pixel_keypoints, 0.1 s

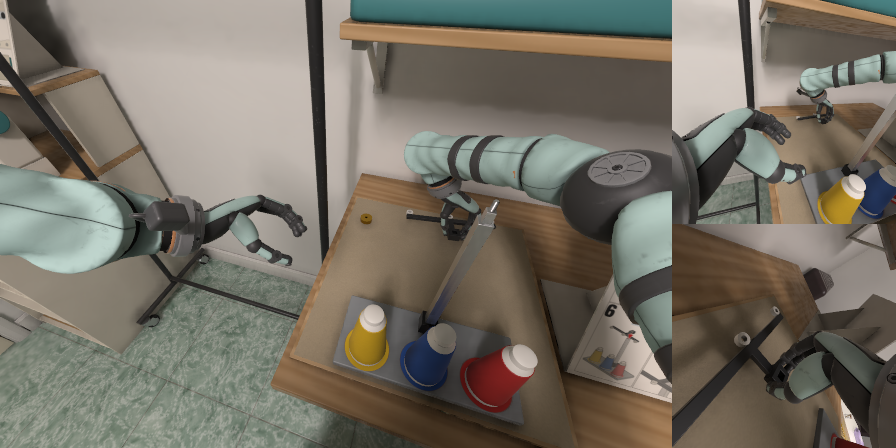R 267 19 596, -3 84 55, 98 13 -13, 20, tips 12 23 104, 18 55 105, 3 56 105. L -61 25 357, 75 56 35, -19 69 -70, 40, tips 12 -13 105, 20 -66 105, 6 -66 106. Base. Head 0 31. Camera 1274, 0 -71 -71

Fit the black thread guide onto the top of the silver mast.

R638413445617493445628493456t501515496i500490497m500495499 L373446499448551504460505496t500500500i500500501m500500500 B500500500
